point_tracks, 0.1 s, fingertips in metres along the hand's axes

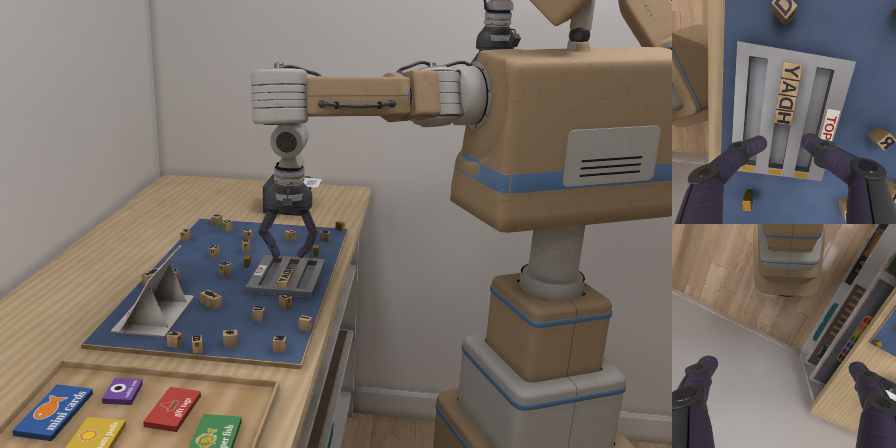R 361 -309 1660, -2 94 35, -95 9 -29, 126, tips 0 -74 146, 0 74 147. L -97 55 1456, -3 94 35, -100 -1 -7, 34, tips 0 26 146, 0 -25 146. Base. Camera 629, 2 -94 -35
0: (495.0, 37.3, 1.618)
1: (517.7, 89.3, 1.681)
2: (461.7, 91.4, 1.639)
3 thumb: (0.000, -0.074, 0.146)
4 index: (0.000, 0.074, 0.147)
10: (288.2, 194.0, 1.414)
11: (274.5, 249.7, 1.454)
12: (300.9, 249.9, 1.458)
13 thumb: (0.000, 0.026, 0.146)
14 index: (0.000, -0.025, 0.146)
base: (0.000, 0.000, 0.000)

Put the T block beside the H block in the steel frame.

0: (495.0, 37.4, 1.618)
1: (517.6, 89.4, 1.681)
2: (461.6, 91.4, 1.639)
10: (287.5, 187.8, 1.445)
11: (275.3, 244.5, 1.475)
12: (299.7, 241.1, 1.496)
13 thumb: (0.000, 0.027, 0.146)
